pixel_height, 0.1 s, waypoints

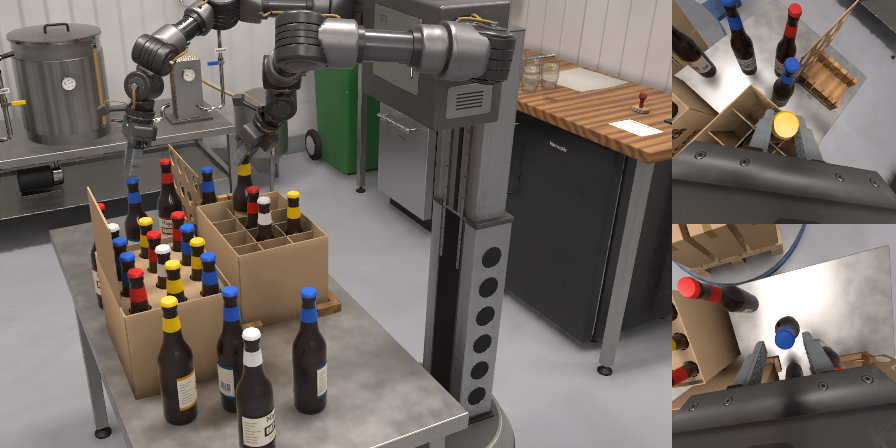R -502 692 1728, -23 97 -12, -46 0 89, 50. L -226 666 1730, -50 81 32, 54 0 84, 28. Base. Camera 988, 0 44 90, 100 0 0

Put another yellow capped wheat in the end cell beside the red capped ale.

R131173281501500499500 L240167296501500500472 B500500500
